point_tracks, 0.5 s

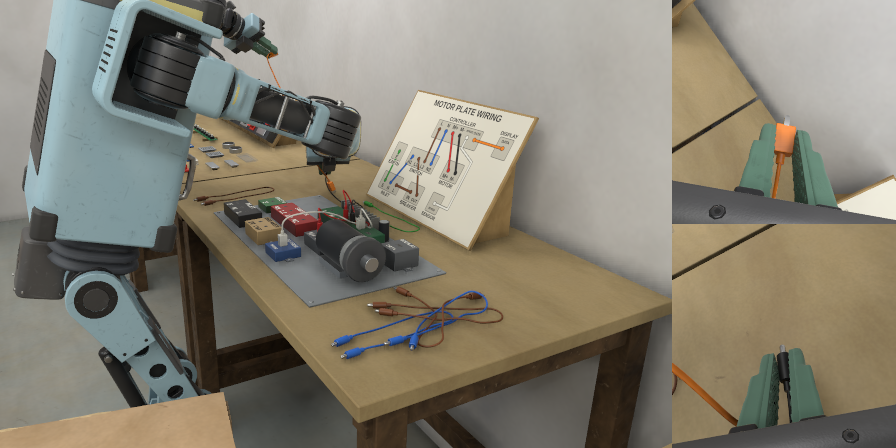R -30 -148 1686, -10 37 93, 99 -4 12, 11. L -182 -476 1713, 64 28 72, 77 -30 -56, 16. Base. Camera 518, 0 -94 -35
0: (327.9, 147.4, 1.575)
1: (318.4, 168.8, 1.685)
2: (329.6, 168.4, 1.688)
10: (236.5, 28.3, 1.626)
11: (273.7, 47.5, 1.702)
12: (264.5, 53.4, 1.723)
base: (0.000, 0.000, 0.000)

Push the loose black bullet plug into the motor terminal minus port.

0: (327.8, 147.3, 1.575)
1: (320.3, 168.7, 1.685)
2: (327.7, 168.4, 1.687)
10: (221.8, 15.8, 1.609)
11: (258.0, 37.1, 1.690)
12: (252.9, 40.5, 1.701)
